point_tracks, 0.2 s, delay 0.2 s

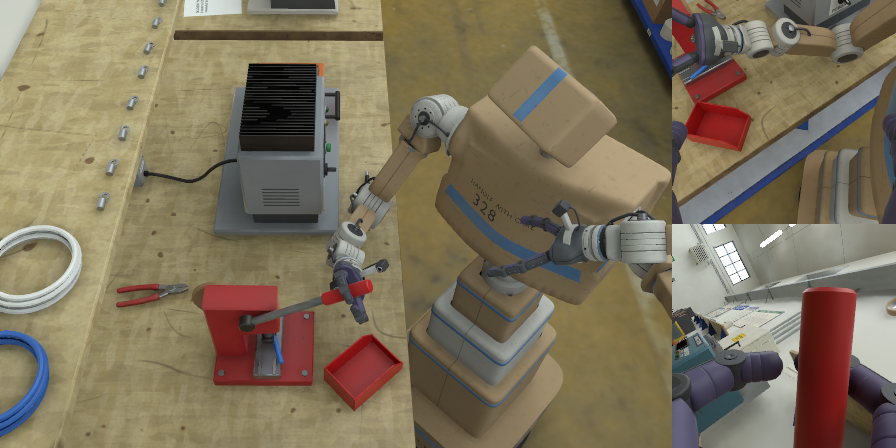R 31 155 1181, 4 34 -94, -44 -84 -32, 7, tips 0 -9 130, 0 14 135. L 324 40 1172, -68 5 73, 55 -63 55, 126, tips 0 75 146, 0 -74 147. Camera 1335, 1 -63 -78
0: (347.8, 279.3, 1.294)
1: (354.9, 312.4, 1.185)
2: (348.8, 301.0, 1.177)
3: (0.000, -0.009, 0.130)
4: (0.000, 0.014, 0.135)
10: (572.9, 242.8, 1.084)
11: (526.1, 219.7, 1.212)
12: (494.5, 271.0, 1.132)
13: (0.000, 0.075, 0.146)
14: (0.000, -0.074, 0.147)

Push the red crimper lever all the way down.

0: (348.8, 282.5, 1.303)
1: (356.2, 314.4, 1.194)
2: (352.0, 305.8, 1.187)
3: (0.000, -0.007, 0.128)
4: (0.000, 0.002, 0.127)
10: (572.5, 242.8, 1.084)
11: (525.8, 219.7, 1.212)
12: (494.1, 271.0, 1.132)
